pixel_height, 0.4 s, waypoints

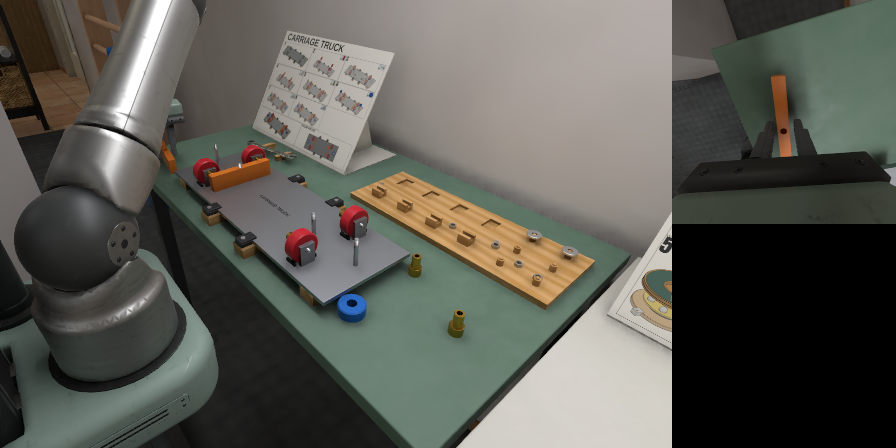R -426 419 968, 0 100 0, 86 0 51, 27. Base. Camera 423, 1 55 84, 100 -1 0

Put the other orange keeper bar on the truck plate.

R165148012500500500481
